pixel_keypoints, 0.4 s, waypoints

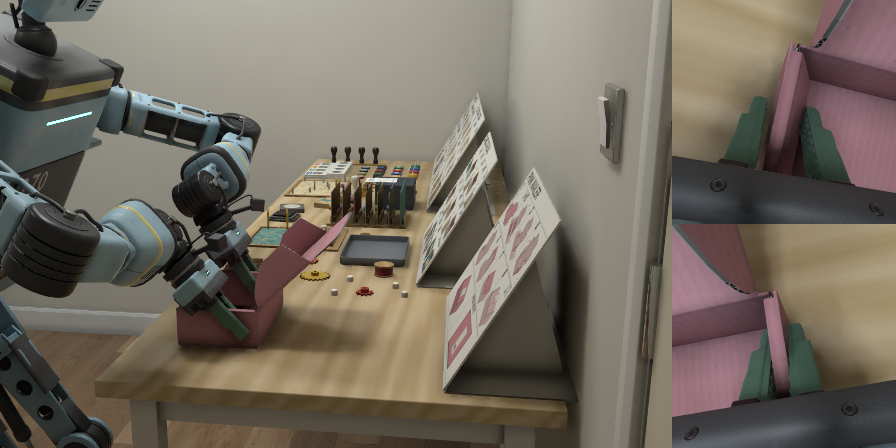R -156 173 1372, 67 73 9, -12 24 -96, 9. L -148 119 1571, 53 84 14, -11 24 -97, 29. Base. Camera 533, 0 -97 -24

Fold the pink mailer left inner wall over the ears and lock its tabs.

R355576499406652497404659503 L385523507427595513429590495 B500500500
